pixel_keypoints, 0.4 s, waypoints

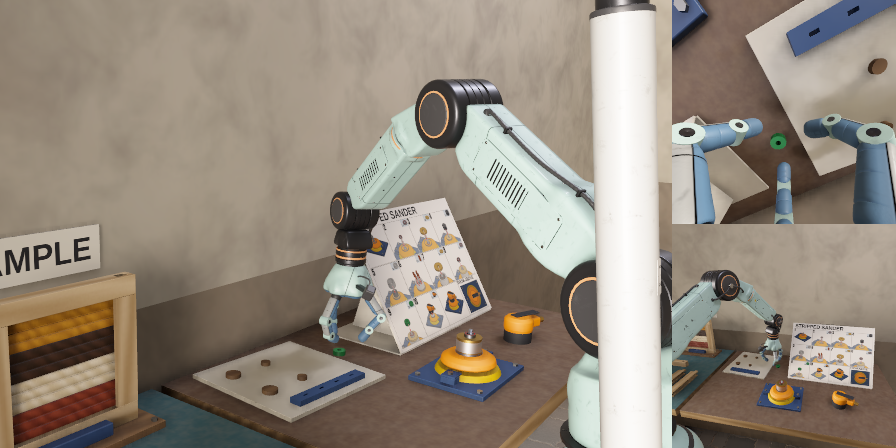R 16 222 1368, -7 98 16, -99 -9 11, 64, tips 0 -34 136, 28 16 134, -47 27 147. Base. Camera 1365, 3 -98 -18

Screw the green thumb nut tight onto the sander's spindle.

R505574520520658536486664505t500507497i495496499m499500500 B500500500
